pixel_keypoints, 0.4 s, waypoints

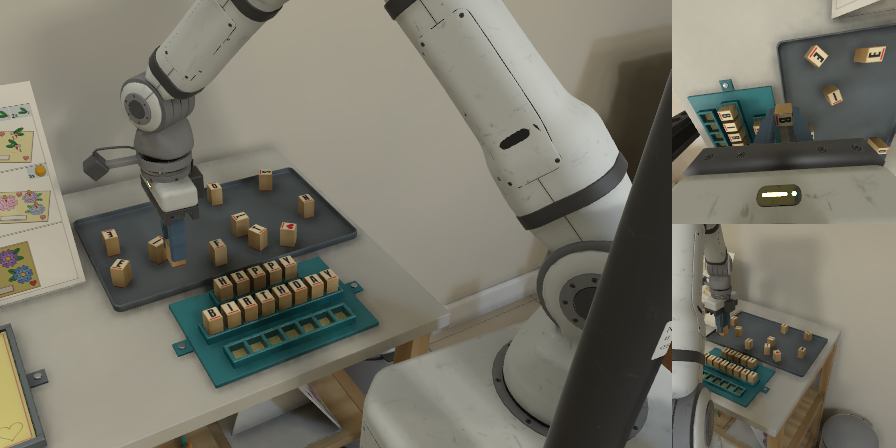R -228 31 964, -4 83 56, -48 -51 72, 23. Base. Camera 670, 5 -82 -57

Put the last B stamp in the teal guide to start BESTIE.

R390501388400628399389605394 B500500500
